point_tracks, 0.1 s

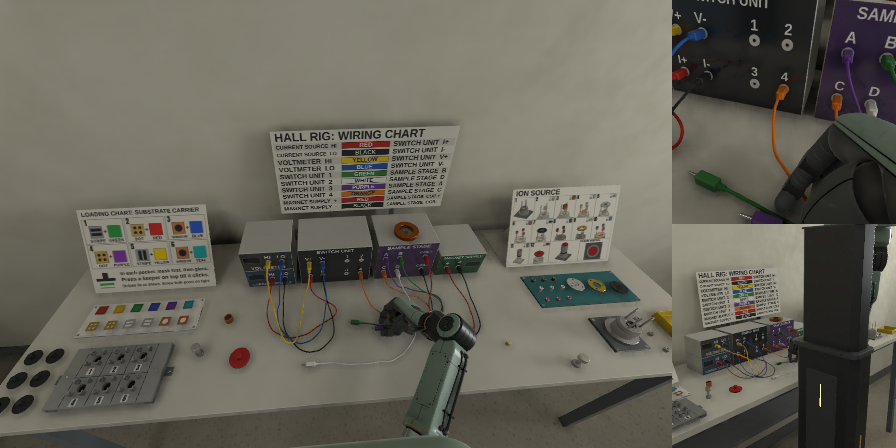R 153 323 870, -50 66 56, -3 -66 75, 10, tips 21 36 148, 21 77 150, 8 53 89, -13 49 79. Base. Head 86 42. Camera 840, 0 -74 -67
0: (407.5, 306.3, 0.803)
1: (383.8, 329.2, 0.859)
2: (382.3, 320.4, 0.882)
3: (0.021, 0.036, 0.148)
4: (0.021, 0.077, 0.150)
5: (0.008, 0.053, 0.089)
6: (-0.013, 0.049, 0.079)
base: (0.000, 0.000, 0.000)
head: (1.499, 0.732)

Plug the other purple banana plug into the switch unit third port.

0: (407.2, 306.9, 0.804)
1: (383.6, 329.5, 0.861)
2: (382.2, 321.1, 0.883)
3: (0.020, 0.038, 0.148)
4: (0.021, 0.075, 0.149)
5: (0.008, 0.053, 0.090)
6: (-0.013, 0.048, 0.079)
